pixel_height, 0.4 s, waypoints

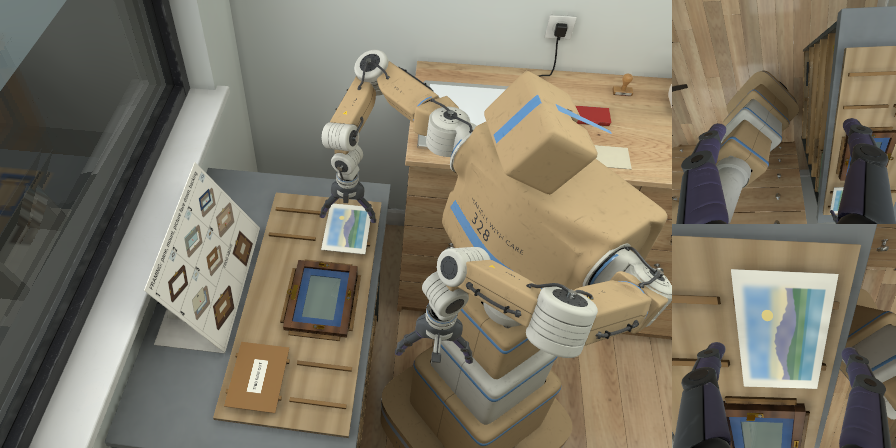R -2 1461 1237, 0 100 0, 99 0 -15, 126, tips 0 -74 146, 0 74 147. L 177 1269 686, 0 100 0, -99 0 14, 126, tips 0 75 146, 0 -74 147. Base. Camera 1531, -2 77 64, 100 3 0

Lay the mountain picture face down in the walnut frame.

R347225027500500500500t500499500i500501500 L433353262500500500500 B500500500
